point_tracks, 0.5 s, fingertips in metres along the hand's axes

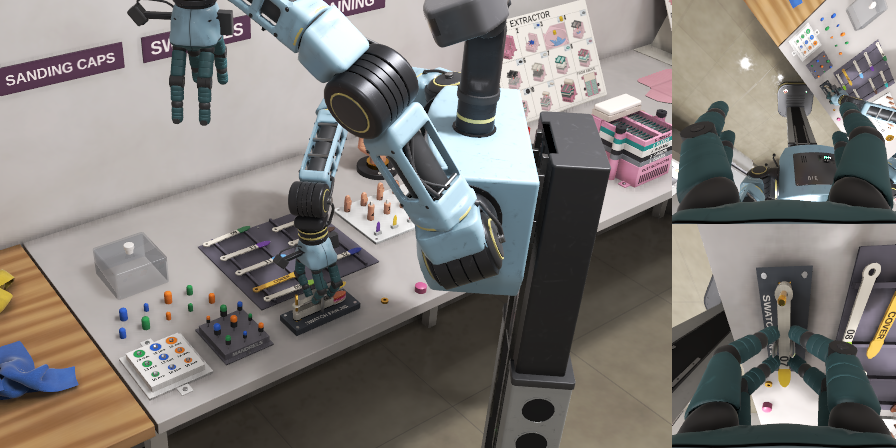R -33 138 1821, 8 84 54, -57 -41 72, 7, tips 19 -11 130, 19 12 131, -19 12 131, -19 -11 131. L -190 -183 1264, -3 84 55, 8 -54 84, 112, tips 19 66 131, 19 -66 131, -19 -66 131, -19 66 131. Base. Camera 1168, 3 -84 -55
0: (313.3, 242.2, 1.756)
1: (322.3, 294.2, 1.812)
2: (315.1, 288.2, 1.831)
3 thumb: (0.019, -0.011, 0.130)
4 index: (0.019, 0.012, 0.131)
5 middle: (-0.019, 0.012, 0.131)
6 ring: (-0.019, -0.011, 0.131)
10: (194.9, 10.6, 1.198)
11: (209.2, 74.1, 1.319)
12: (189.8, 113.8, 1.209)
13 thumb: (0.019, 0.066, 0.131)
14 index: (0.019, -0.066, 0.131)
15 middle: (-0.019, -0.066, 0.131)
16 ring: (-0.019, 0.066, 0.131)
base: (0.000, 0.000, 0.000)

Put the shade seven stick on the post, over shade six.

0: (320.5, 249.2, 1.765)
1: (322.3, 300.1, 1.823)
2: (316.7, 295.1, 1.837)
3 thumb: (0.019, -0.001, 0.126)
4 index: (0.019, -0.004, 0.123)
5 middle: (-0.019, -0.003, 0.123)
6 ring: (-0.019, 0.004, 0.123)
10: (195.2, 10.5, 1.198)
11: (209.4, 73.9, 1.319)
12: (190.0, 113.6, 1.209)
